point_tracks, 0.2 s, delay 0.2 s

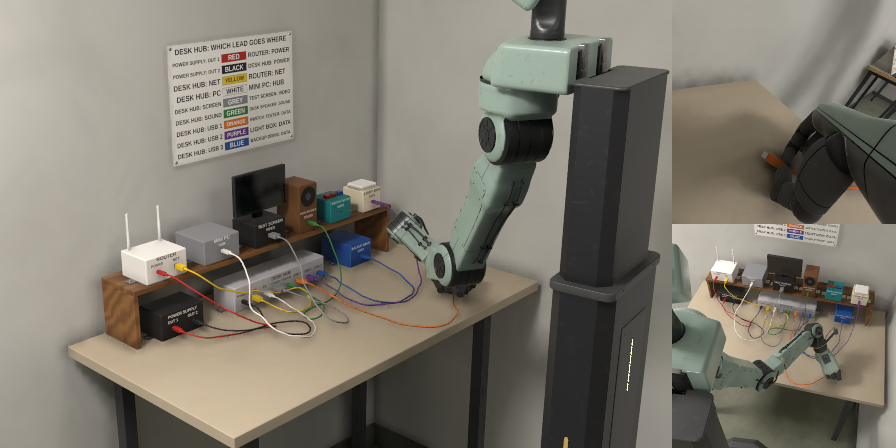R 322 190 2520, 11 81 58, 97 4 -24, 0, tips 23 43 129, 25 66 130, 8 55 75, -14 52 66. Base. Camera 1760, 0 -95 -32
0: (453.0, 258.4, 2.451)
1: (450.8, 293.3, 2.522)
2: (458.2, 293.8, 2.518)
3: (0.023, 0.043, 0.129)
4: (0.025, 0.066, 0.130)
5: (0.008, 0.055, 0.075)
6: (-0.014, 0.052, 0.066)
base: (0.000, 0.000, 0.000)

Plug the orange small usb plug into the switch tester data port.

0: (453.1, 258.5, 2.451)
1: (450.8, 293.4, 2.522)
2: (458.2, 293.8, 2.518)
3: (0.025, 0.051, 0.123)
4: (0.026, 0.062, 0.129)
5: (0.008, 0.054, 0.076)
6: (-0.014, 0.052, 0.067)
